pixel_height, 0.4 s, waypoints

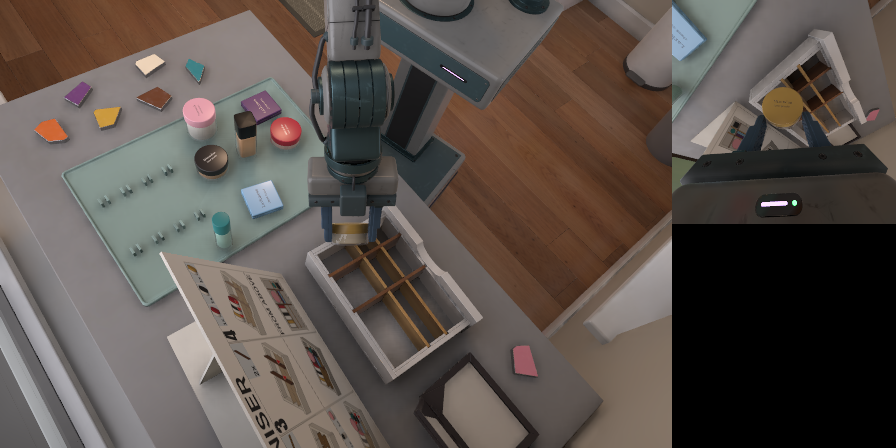R 106 599 299, 13 95 -27, 99 -14 1, 52. Camera 721, 13 88 46, 99 -14 0

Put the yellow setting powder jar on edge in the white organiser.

R388288125468459500490
